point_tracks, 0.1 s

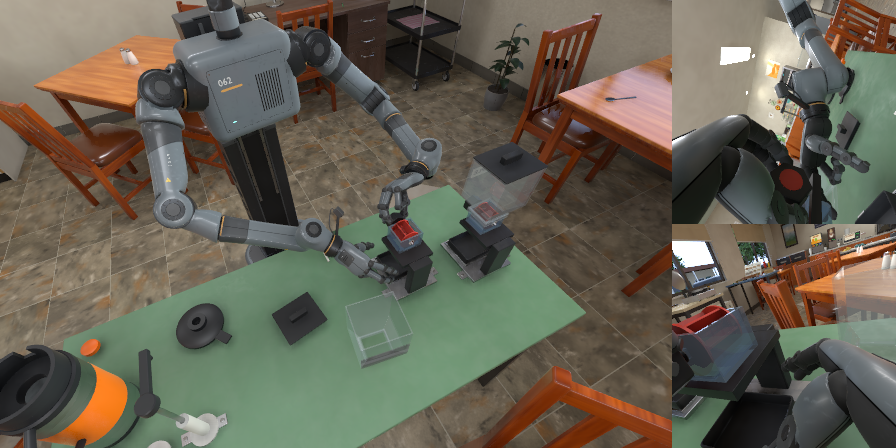R 129 104 906, 75 11 65, 43 66 -62, 96, tips 17 -13 122, 29 104 124, 6 107 125, -13 40 67. L 161 -15 878, -6 100 5, 82 2 58, 41, tips 17 -13 124, 26 -71 124, 6 -71 124, -14 -43 56. Base. Camera 840, -7 -65 -76
0: (349.9, 257.3, 0.828)
1: (369.9, 244.9, 0.942)
2: (391.0, 274.3, 0.871)
3: (0.017, -0.013, 0.122)
4: (0.029, 0.104, 0.124)
5: (0.006, 0.107, 0.125)
6: (-0.013, 0.040, 0.067)
10: (395.8, 174.4, 0.873)
11: (400.4, 218.0, 0.896)
12: (384.8, 217.3, 0.860)
13: (0.017, -0.013, 0.124)
14: (0.026, -0.071, 0.124)
15: (0.006, -0.071, 0.124)
16: (-0.014, -0.043, 0.056)
base: (0.000, 0.000, 0.000)

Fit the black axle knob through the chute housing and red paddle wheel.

4: (0.030, 0.106, 0.123)
5: (0.006, 0.108, 0.124)
10: (395.9, 174.5, 0.872)
11: (398.6, 218.1, 0.891)
12: (386.8, 217.5, 0.864)
13: (0.018, -0.035, 0.120)
14: (0.025, -0.062, 0.122)
15: (0.006, -0.060, 0.120)
16: (-0.013, -0.043, 0.056)
